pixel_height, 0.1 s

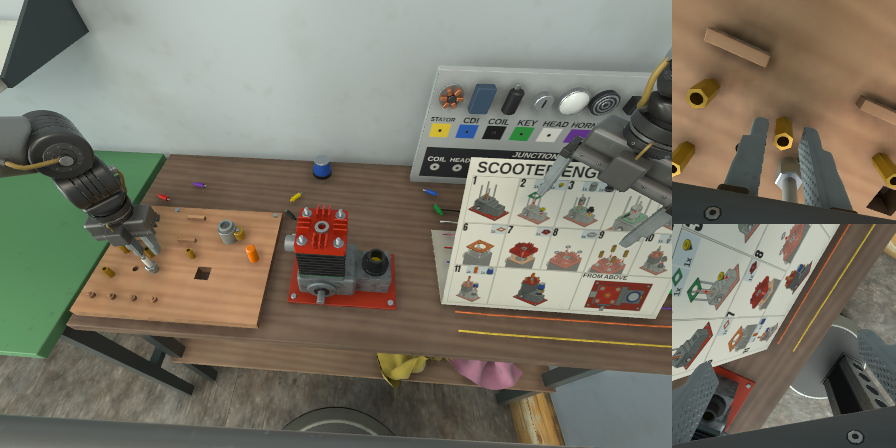R 358 340 287, 0 100 0, 62 0 -79, 110. L -419 579 377, 0 100 0, 99 0 12, 26. Base. Camera 606, 0 79 61, 100 0 0

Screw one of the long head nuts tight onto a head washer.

R585210266500500500500 L146248027501500500474
